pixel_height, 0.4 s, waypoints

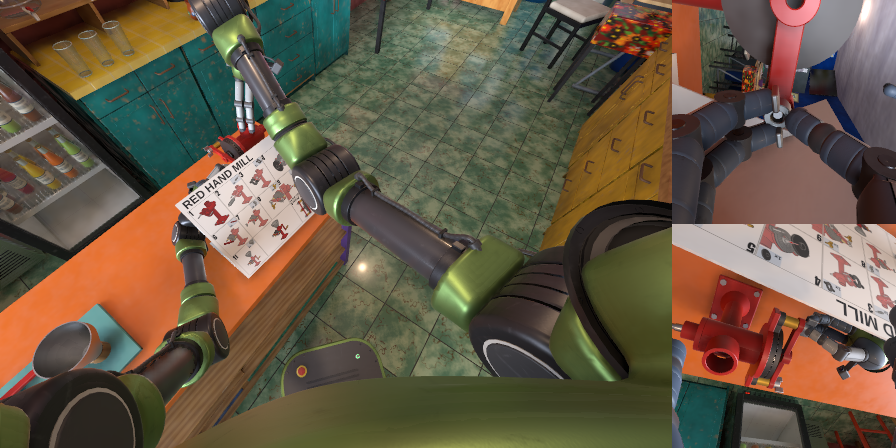R -205 433 591, -6 99 -11, -12 -11 -99, 126, tips 0 -75 146, 12 74 147, -12 74 147. L -305 608 542, 58 0 81, -6 -100 4, 4, tips 0 10 144, 12 -13 146, -12 -9 146. Base. Camera 782, 0 87 50, 100 0 0

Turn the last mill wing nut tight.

R255108349 L235169173500500500496t500461470i500535479m500533479 B500500500
